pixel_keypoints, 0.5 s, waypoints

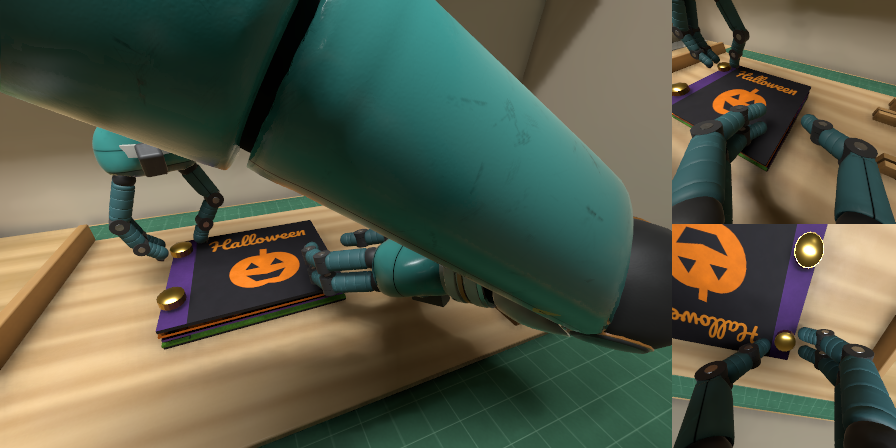R -196 17 343, 0 87 49, -81 29 -52, 30, tips 0 -24 146, 12 23 146, -12 24 147. L -1 30 330, -67 -1 74, 70 -35 62, 38, tips 0 28 146, 12 -27 147, -12 -27 147. Base. Head -19 30. Camera 246, 0 -87 -50

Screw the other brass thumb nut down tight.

R309373498349503529334537466t500499500i500501500m500500500 L587555505515525509479557501t500500500i500500500m500498501 B500500500
